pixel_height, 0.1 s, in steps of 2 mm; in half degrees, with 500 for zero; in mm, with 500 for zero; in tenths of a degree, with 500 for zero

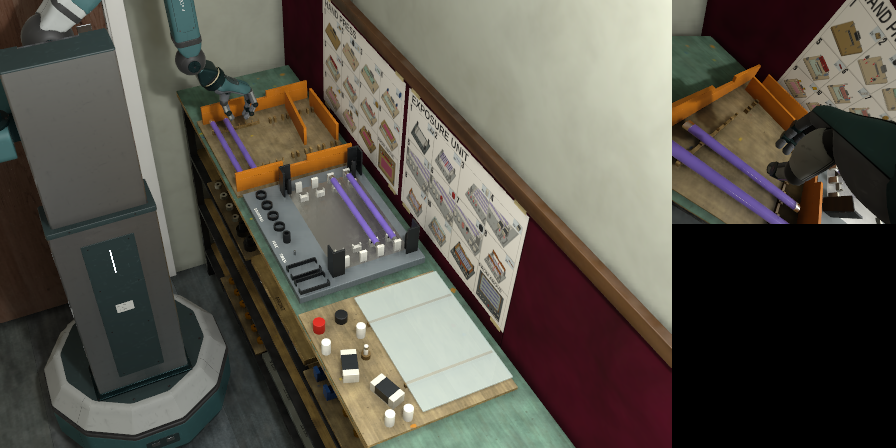R -264 1272 1801, 0 100 0, 92 0 40, 23, tips 15 27 124, 21 66 126, 4 66 125. Base. Camera 2225, 0 68 73, 100 0 0

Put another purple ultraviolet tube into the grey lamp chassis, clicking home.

R238120466500500500499t500500500i500500500m500500500 B500500500
